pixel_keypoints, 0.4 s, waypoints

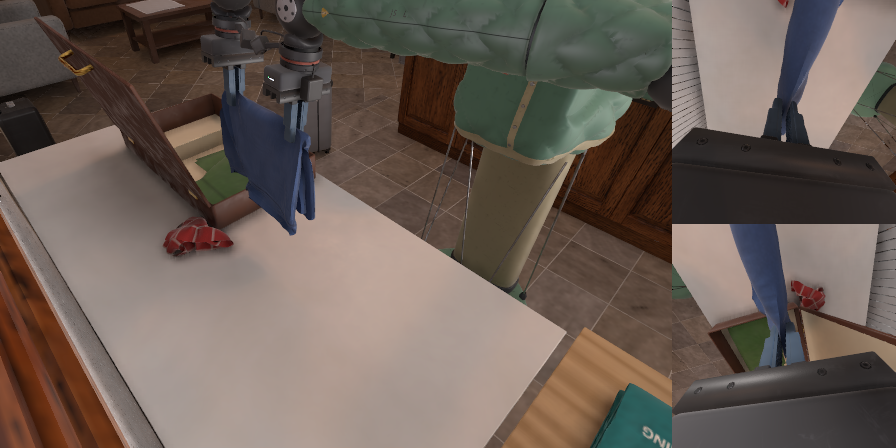R -208 -259 840, -10 82 57, -72 34 -61, 7. L -76 -164 736, -14 79 60, 71 -34 61, 8. Base. Camera 736, 1 -74 -67

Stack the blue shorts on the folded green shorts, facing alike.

R360190605370276594361278600 L413228623417319609408322615 B500500500
